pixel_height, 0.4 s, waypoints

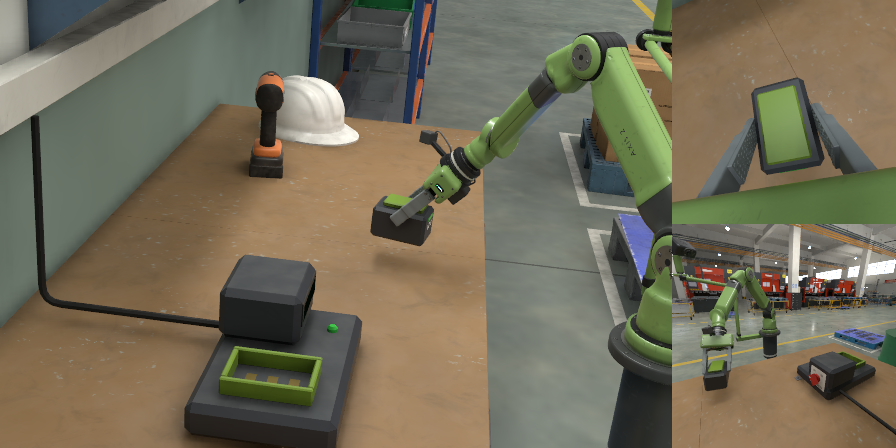R 170 642 1679, -63 73 25, 33 -4 94, 68. Camera 744, 3 37 93, 100 -7 0

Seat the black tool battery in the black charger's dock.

R401208109501499500490
